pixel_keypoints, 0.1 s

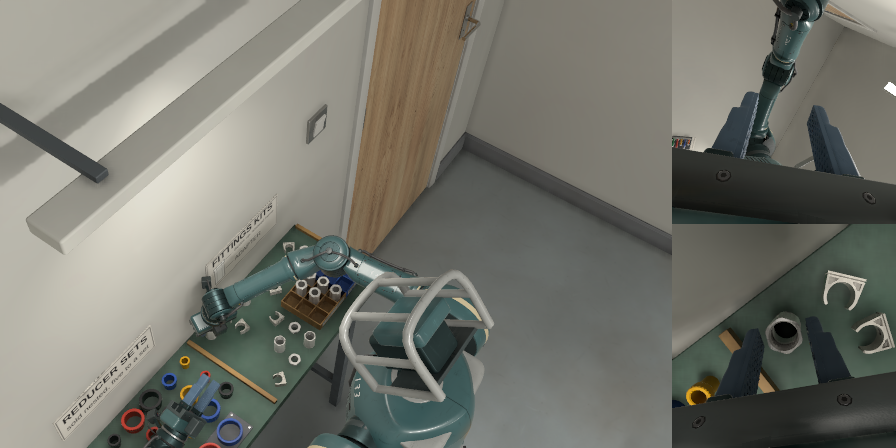R -330 273 1945, -22 40 89, 83 -39 39, 38. L -290 363 1681, 55 -80 24, -27 -45 -85, 45. Base. Camera 1764, 8 -61 -78

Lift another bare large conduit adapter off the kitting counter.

R378634501368659503383648500 L341803500 B500500500
